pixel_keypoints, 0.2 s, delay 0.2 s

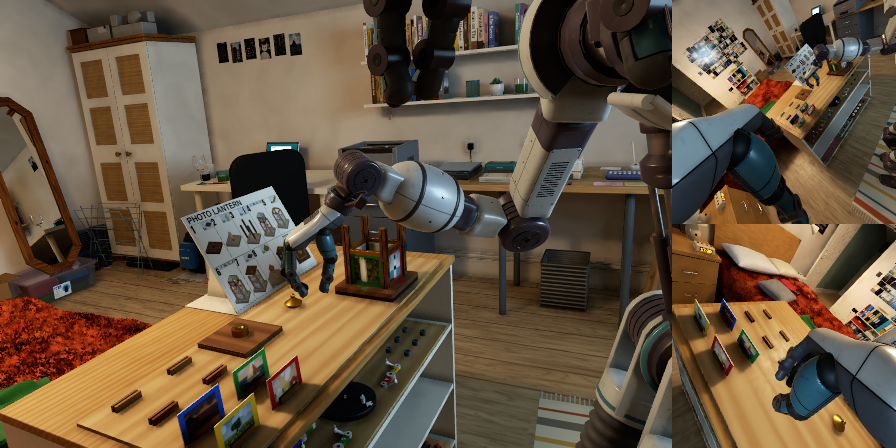R -48 128 1089, 10 96 25, -99 10 1, 22, tips 22 37 154, 34 80 155, 9 79 155. L 94 -86 280, 8 97 25, 59 15 -79, 119, tips 22 14 152, 30 -130 154, 6 -130 154. Base. Camera 568, -8 -96 -25

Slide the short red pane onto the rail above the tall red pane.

R450549418465637415448635426t500500500i500500500m499500500 L672060498808239499581275499
